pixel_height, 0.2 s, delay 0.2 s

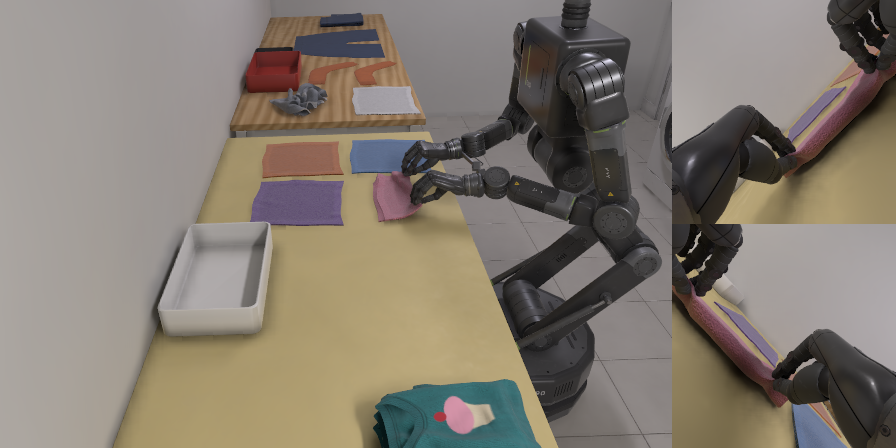R 200 782 1541, -72 69 -2, -66 -70 -28, 0, tips 14 39 125, 22 50 126, 8 52 127, -13 47 122, -28 49 109. L 206 782 1368, -72 70 -2, 68 69 -24, 0, tips 17 -36 125, 22 -52 126, 7 -51 127, -13 -47 121, -28 -49 109. Base. Camera 823, -1 53 85, 100 3 0

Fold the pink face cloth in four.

R406171040t506541478i496478489m497488493r500500500l500501500 L415199040500500500499t504461480i496525488m498513492r500499500l500500500 B500500500
